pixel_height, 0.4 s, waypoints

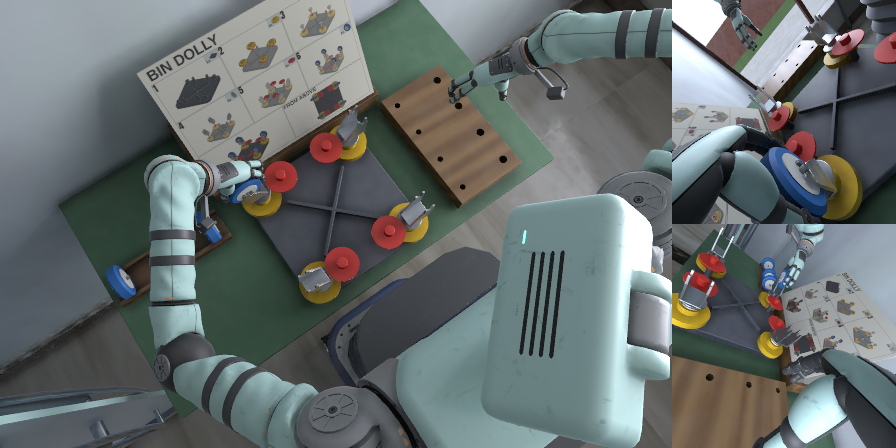R 285 902 509, 0 100 0, -100 0 1, 81, tips 13 -11 103, 21 89 104, 6 89 105. L -182 952 337, -2 100 3, -80 0 -61, 68, tips 13 1 105, 20 -80 106, 5 -79 105. Base. Camera 1089, 0 96 26, 100 0 0

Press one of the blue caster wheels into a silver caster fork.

R477096188500501500499t500500500i500500500m500500500 L242187133500500500485t503462496i498518500m501520497 B500500500
